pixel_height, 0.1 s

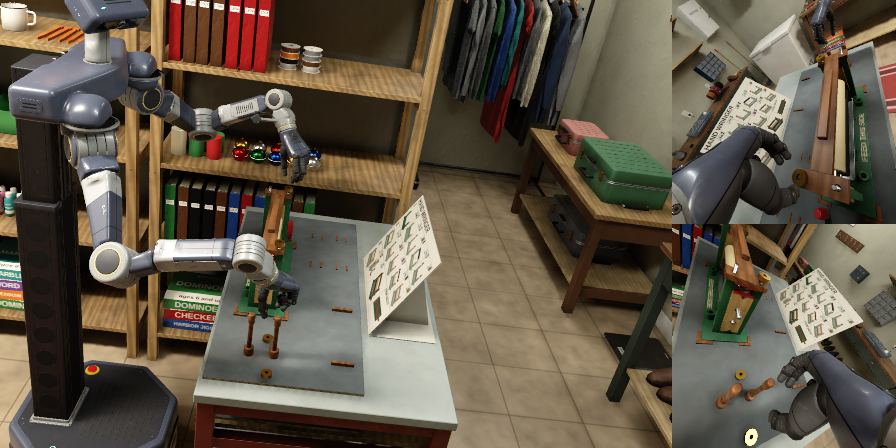R -21 936 1315, 0 100 1, 65 -1 76, 39, tips 14 20 124, 24 74 126, 6 74 125, -10 40 66, -22 39 59. L -26 837 1894, 1 100 2, -64 0 77, 35, tips 15 -21 124, 23 -72 125, 7 -72 125, -10 -40 66, -21 -39 60. Base. Camera 1114, 7 46 89, 99 -14 0

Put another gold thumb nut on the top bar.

R270331136499500500500t500500500i500500500m500500500r500500499l500500499 L289175277500500500501t500500500i500500500r500500500l500500500 B500500500
